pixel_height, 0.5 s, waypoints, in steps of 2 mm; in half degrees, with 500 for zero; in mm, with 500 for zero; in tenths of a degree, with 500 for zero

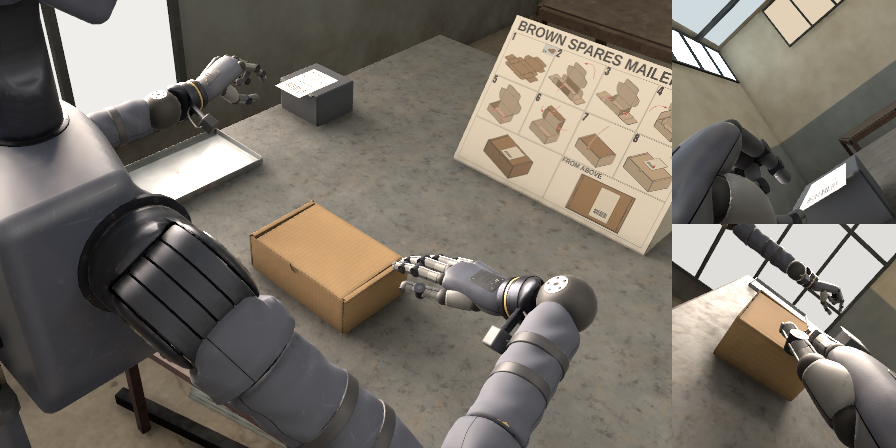R 160 787 805, -30 91 27, -62 -41 67, 23, tips 57 102 76, 27 139 102, 4 141 113, -17 127 112, -39 96 103. L -148 727 1398, 58 57 58, -40 82 -41, 15, tips 15 -26 124, 15 -67 126, 6 -43 74, -9 -40 66, -21 -39 60. Base. Camera 1565, 1 61 79, 100 -1 0

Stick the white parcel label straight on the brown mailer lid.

R437316389500500500507t498501499i500505496m500511490r499519484l499526483 L265087413505501496501t500501500i500500500m500500500r500500500l500500500 B500500500
